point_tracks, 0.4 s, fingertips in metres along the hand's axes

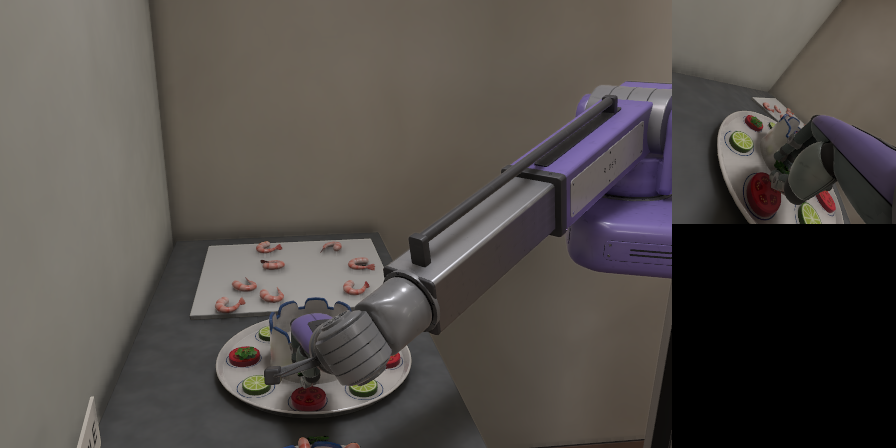R -46 211 901, -11 74 67, -26 -67 70, 9, tips 16 33 122, 23 61 122, 7 54 124, -8 31 75, -18 31 68. Base. Camera 532, -1 -95 -31
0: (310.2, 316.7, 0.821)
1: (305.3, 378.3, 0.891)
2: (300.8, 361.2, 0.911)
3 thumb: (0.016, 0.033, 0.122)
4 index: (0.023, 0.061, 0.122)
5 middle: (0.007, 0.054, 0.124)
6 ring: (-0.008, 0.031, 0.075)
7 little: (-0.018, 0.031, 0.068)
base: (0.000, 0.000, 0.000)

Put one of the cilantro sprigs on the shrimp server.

0: (311.2, 325.1, 0.824)
1: (305.7, 383.0, 0.898)
2: (302.6, 371.3, 0.911)
3 thumb: (0.015, 0.036, 0.121)
4 index: (0.023, 0.060, 0.122)
5 middle: (0.006, 0.051, 0.122)
6 ring: (-0.008, 0.031, 0.074)
7 little: (-0.017, 0.032, 0.068)
